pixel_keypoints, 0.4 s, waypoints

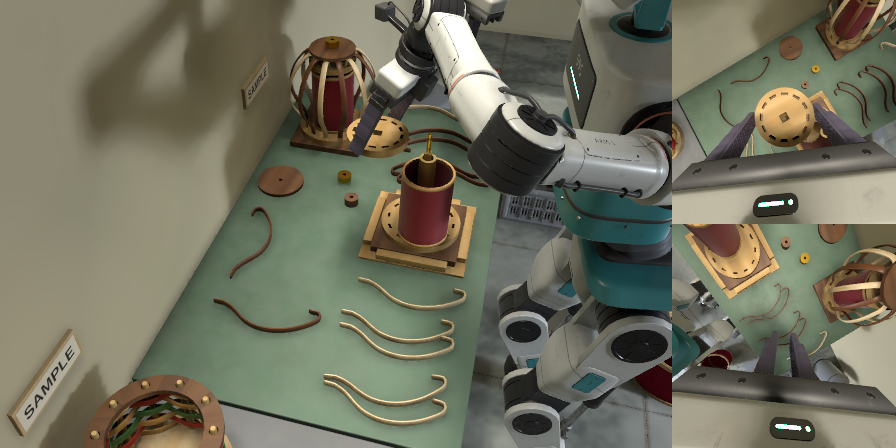R 245 -339 1391, -15 70 69, -58 -63 52, 21. L 71 -162 1159, -30 53 80, 60 -54 59, 106. Base. Camera 958, -1 -73 -68

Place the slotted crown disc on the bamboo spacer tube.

R630174546621260541619245546 L613231495602287493565330498 B500500500
